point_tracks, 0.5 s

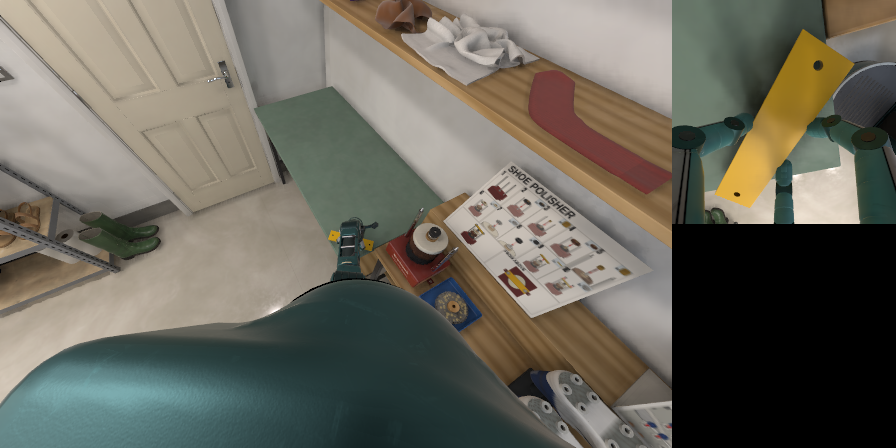R 70 84 999, 0 51 86, -29 82 -49, 56, tips 0 -42 152, 28 16 151, -29 17 151. Camera 929, 0 -51 -86
0: (352.6, 228.7, 0.896)
1: (352.9, 234.7, 1.018)
2: (348.6, 249.4, 0.980)
3: (0.000, -0.042, 0.152)
4: (0.028, 0.016, 0.151)
5: (-0.029, 0.017, 0.151)

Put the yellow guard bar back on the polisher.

0: (362.9, 217.9, 0.803)
1: (362.2, 227.6, 0.921)
2: (357.3, 239.9, 0.892)
3: (0.000, -0.022, 0.148)
4: (0.018, 0.006, 0.147)
5: (-0.019, 0.006, 0.147)
